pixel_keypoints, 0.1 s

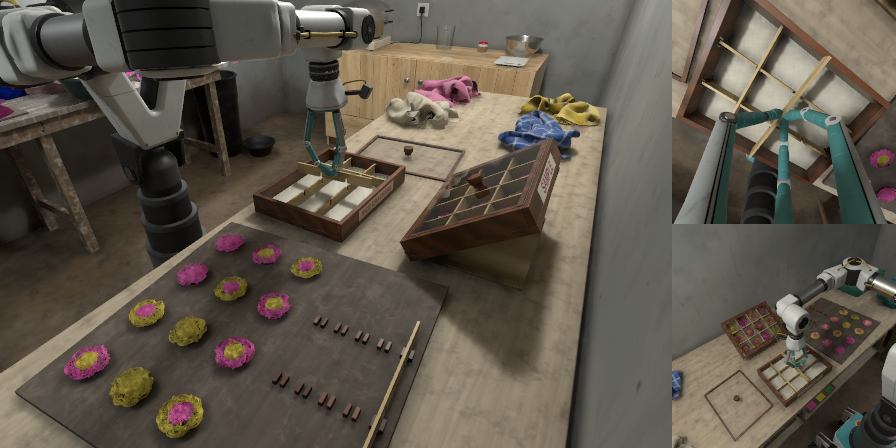R -8 -120 897, 7 83 55, -48 51 -72, 0, tips 0 -8 199, 3 4 198, -5 2 199. Base. Camera 472, -1 -83 -56

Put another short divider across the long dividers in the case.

R494348500501419510492429496t501518493i481488490m516482490
